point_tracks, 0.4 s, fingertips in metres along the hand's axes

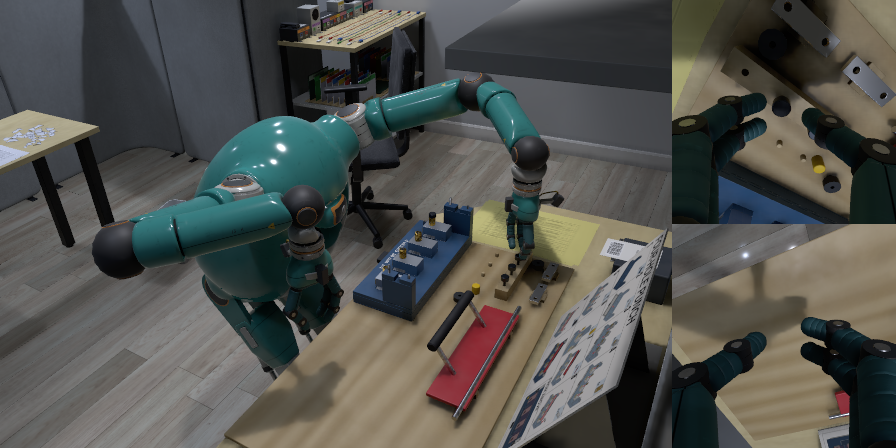R -39 172 1092, 6 85 52, 77 -37 52, 28, tips 0 -23 145, 12 22 146, -12 21 146. L 417 54 1343, 7 85 52, 3 52 -86, 29, tips 0 23 146, 12 -22 147, -12 -22 147. Base. Camera 852, -7 -85 -52
0: (308.0, 263.1, 1.030)
1: (303.3, 322.4, 1.080)
2: (323.8, 310.7, 1.105)
3 thumb: (0.000, -0.023, 0.145)
4 index: (0.012, 0.022, 0.146)
5 middle: (-0.012, 0.021, 0.146)
10: (524.2, 200.8, 1.281)
11: (522.5, 253.0, 1.322)
12: (516.2, 241.2, 1.364)
13 thumb: (0.000, 0.023, 0.146)
14 index: (0.012, -0.022, 0.147)
15 middle: (-0.012, -0.022, 0.147)
base: (0.000, 0.000, 0.000)

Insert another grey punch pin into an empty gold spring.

0: (308.1, 263.1, 1.030)
1: (303.2, 322.5, 1.080)
2: (324.0, 310.6, 1.105)
5 middle: (-0.012, 0.022, 0.146)
10: (523.0, 208.9, 1.291)
11: (521.3, 260.5, 1.333)
12: (515.1, 248.5, 1.374)
